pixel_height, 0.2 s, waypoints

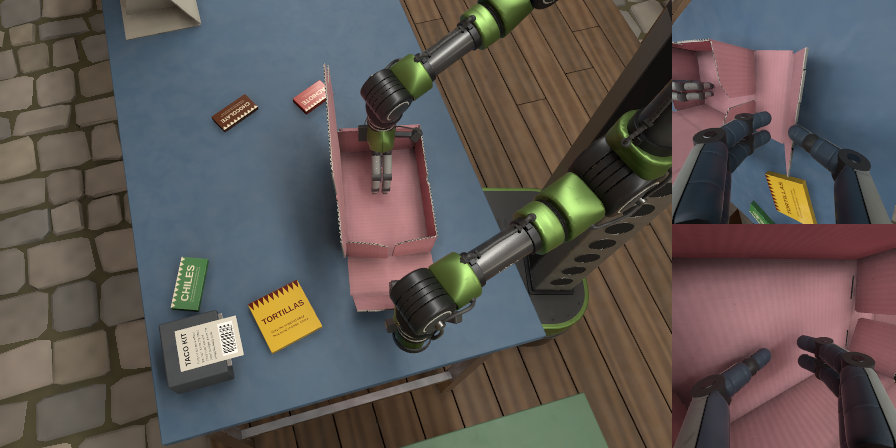R 94 1076 607, 1 86 -51, 3 -51 -86, 28, tips 0 -23 145, 12 22 147, -12 22 146. L 121 1020 316, -4 83 56, 5 56 -83, 18, tips 0 13 142, 12 -22 147, -12 -22 147. Base. Camera 1105, 0 90 43, 100 0 0

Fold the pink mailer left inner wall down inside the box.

R379183018499500499527t500472504i500500500m500500500 L398291094502500500498t500499501i500500500m500499499
